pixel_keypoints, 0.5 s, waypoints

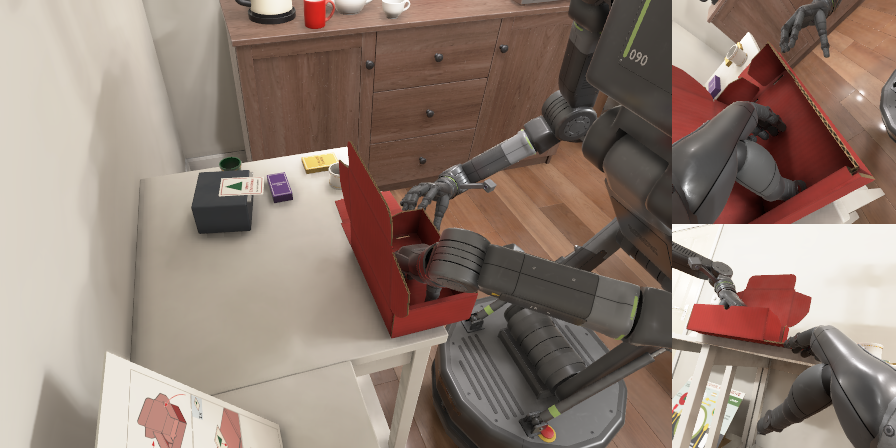R 208 -2 1057, -37 85 -37, -48 -52 -71, 96, tips 15 -11 123, 21 104 125, 4 105 125, -13 106 122, -27 102 104. L 145 123 821, -6 74 67, 23 66 -71, 72, tips 15 -3 124, 20 -90 125, 4 -91 125, -13 -93 122, -27 -91 109. Base. Camera 1444, 0 -73 -68

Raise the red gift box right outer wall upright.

R592451500581532499563491501t500500500i500502499m500501500r500501500l499503498 L593536508590638505571576510t499501500i501499500m500500500r500500500l499497499 B500500500
